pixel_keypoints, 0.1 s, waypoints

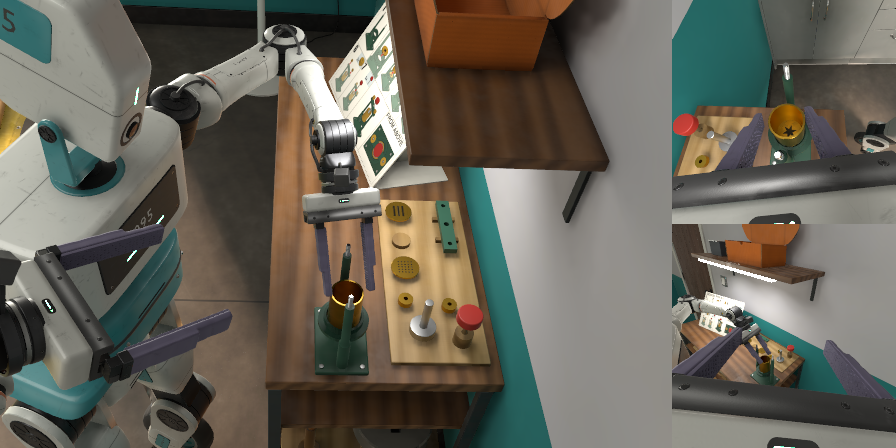R -165 58 778, 72 -24 65, 62 64 -45, 128. L 23 108 1250, 9 99 11, -97 11 -19, 64. Base. Camera 1154, 7 -68 -73

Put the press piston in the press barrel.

R245631501 L511480490495586490539578489 B500500500
